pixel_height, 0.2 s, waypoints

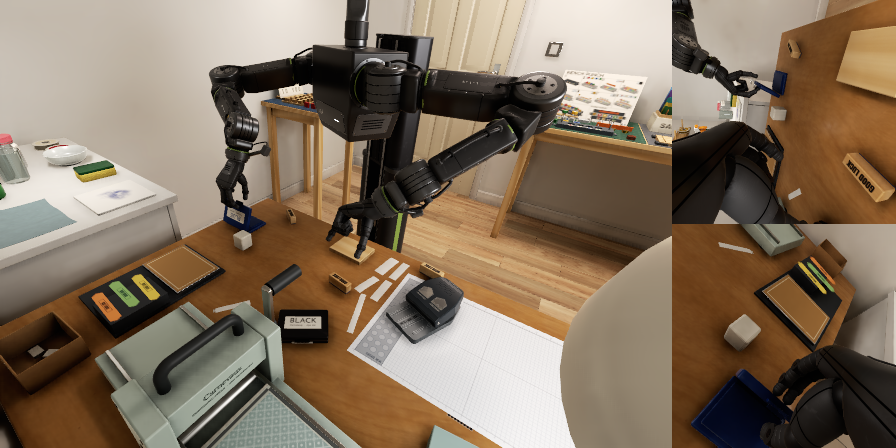R -258 435 809, 14 97 21, -55 25 -80, 26, tips 13 20 104, 20 59 105, 5 59 105, -8 34 56, -18 33 50. L 32 398 557, -40 82 -41, 72 0 -70, 48, tips 13 2 105, 12 -81 105, 5 -37 63, -8 -34 55, -18 -33 50. Base. Camera 520, 2 53 85, 100 -4 0

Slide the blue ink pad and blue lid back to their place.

R252203055501500499500t500499500i500500500m500500500r500500500l500499500 L342244122500500500499t500500500i500501500m500500500r500500500l500500500 B500500500
